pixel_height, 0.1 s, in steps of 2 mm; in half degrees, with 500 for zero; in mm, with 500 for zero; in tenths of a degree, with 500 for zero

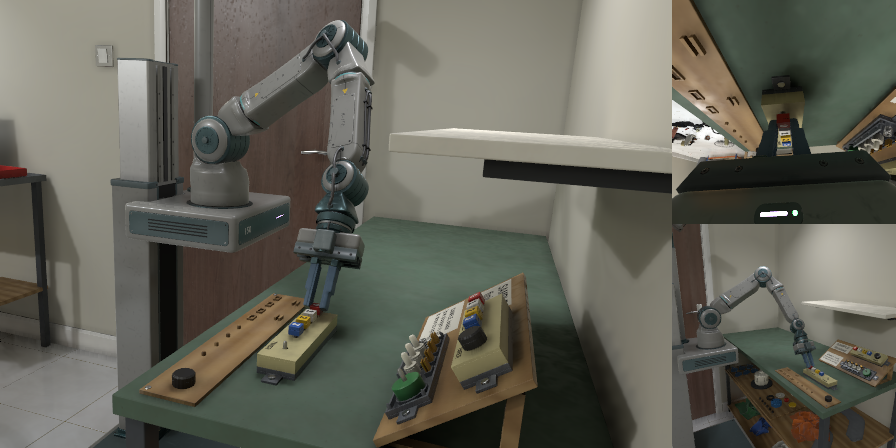R -14 308 838, -17 82 -54, 95 0 -31, 17. Base. Camera 1164, 1 20 98, 100 -6 0

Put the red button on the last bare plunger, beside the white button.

R316302426500500500491 B500500500
